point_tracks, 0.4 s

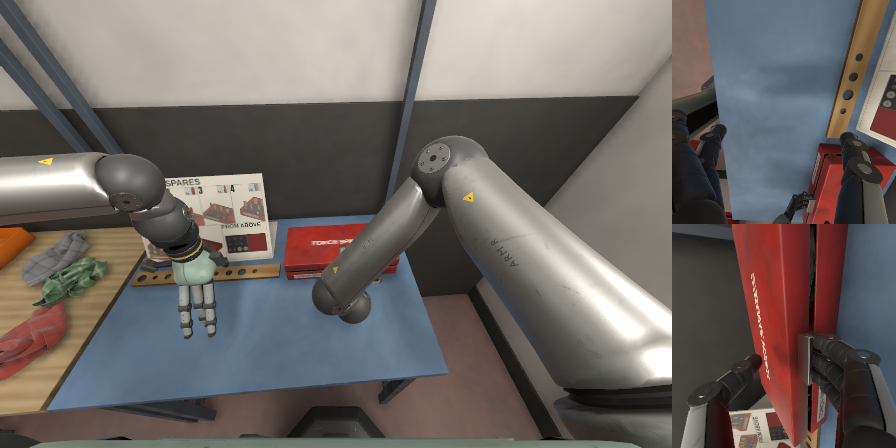R 19 117 700, -7 -23 97, 5 97 23, 49, tips 0 -35 145, 23 32 147, 0 32 147, -23 32 147. L -283 154 530, -1 70 71, -9 -71 70, 126, tips 0 76 145, 23 -102 129, 0 -74 146, -23 -102 129. Base. Head 0 45. Camera 669, 0 -70 -71
0: (345.7, 278.2, 0.583)
1: (340.7, 249.9, 0.692)
2: (341.6, 270.5, 0.708)
3: (0.000, -0.035, 0.145)
4: (0.023, 0.032, 0.147)
5: (0.000, 0.032, 0.147)
6: (-0.023, 0.032, 0.147)
10: (193.1, 258.2, 0.445)
11: (223.4, 262.3, 0.581)
12: (205.6, 319.2, 0.479)
13: (0.000, 0.076, 0.145)
14: (0.023, -0.102, 0.129)
15: (0.000, -0.074, 0.146)
16: (-0.023, -0.102, 0.129)
base: (0.000, 0.000, 0.000)
head: (0.000, 0.785)

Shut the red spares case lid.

0: (345.6, 278.8, 0.587)
1: (340.7, 251.2, 0.697)
2: (341.6, 271.4, 0.711)
4: (0.023, 0.030, 0.146)
5: (0.000, 0.030, 0.146)
6: (-0.023, 0.030, 0.146)
10: (193.2, 258.2, 0.445)
11: (223.5, 262.3, 0.581)
12: (205.6, 319.2, 0.479)
16: (-0.023, -0.103, 0.129)
